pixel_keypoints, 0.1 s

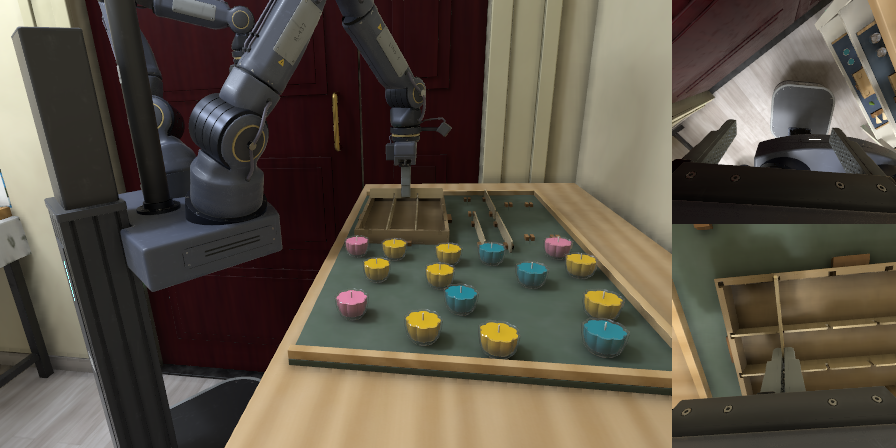R 167 -78 1026, 5 95 32, -19 32 -93, 1. L -233 -315 1190, 5 95 32, 63 22 -74, 110. Base. Camera 1166, -5 -95 -32

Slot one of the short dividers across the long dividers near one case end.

R568378502569452499568454505 L410260500 B500500500
